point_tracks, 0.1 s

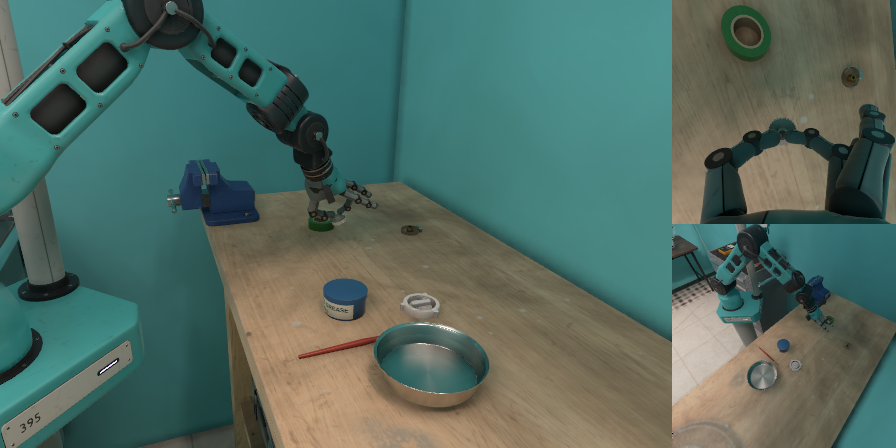R 3 -19 1005, 29 66 70, 92 -38 -2, 3, tips 0 -11 108, 19 77 115, 0 7 110, -19 78 115. Camera 432, 3 -93 -37
0: (319.1, 172.3, 0.921)
1: (331.5, 216.1, 1.005)
2: (341.8, 211.8, 1.005)
3: (0.000, -0.011, 0.108)
4: (0.019, 0.077, 0.115)
5: (0.000, 0.007, 0.110)
6: (-0.019, 0.078, 0.115)

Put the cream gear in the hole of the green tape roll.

0: (318.2, 166.5, 0.966)
1: (324.8, 209.5, 1.051)
2: (333.6, 207.3, 1.051)
3: (0.000, -0.008, 0.107)
4: (0.019, 0.077, 0.116)
5: (0.000, 0.002, 0.107)
6: (-0.019, 0.080, 0.114)
